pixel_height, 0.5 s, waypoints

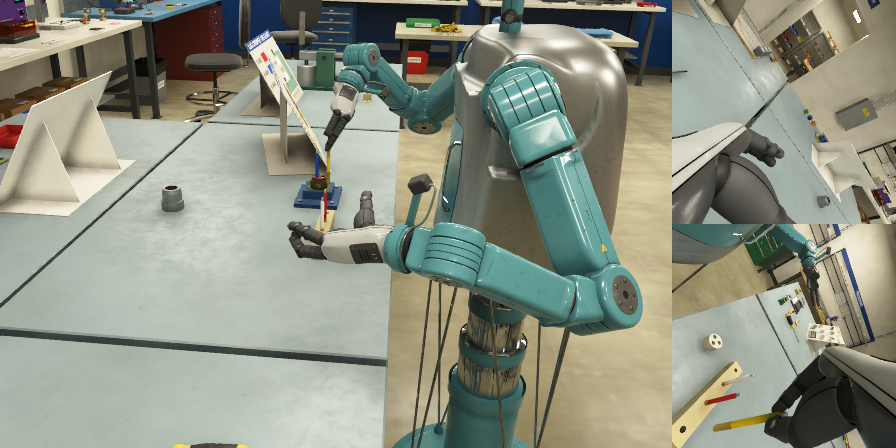R -6 424 1387, -39 92 -8, -10 -12 -99, 0, tips 15 38 124, 16 57 126, 7 44 68. L 1 371 863, -27 -5 96, 89 -38 23, 96, tips 15 12 123, 21 -106 124, 4 -106 125. Base. Camera 619, 1 41 91, 100 -2 0

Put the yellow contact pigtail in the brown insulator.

R325109250500500500501t501506499i501493498m500501499 L330213249 B500500500
